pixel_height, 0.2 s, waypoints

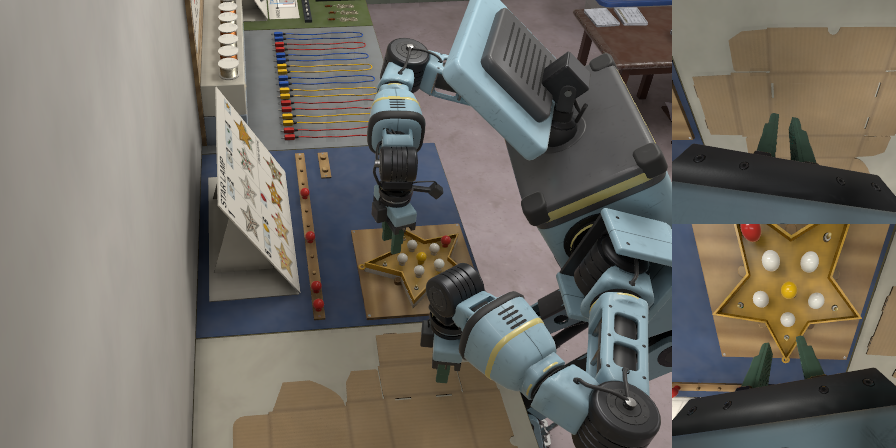R 136 1134 1207, 0 100 0, 36 0 -93, 35. L 205 1111 849, 1 100 0, -13 0 -99, 16. Base. Camera 1222, 1 67 74, 100 -1 0

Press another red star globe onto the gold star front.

R367247087500500501500 L441370112500500500500 B500500500
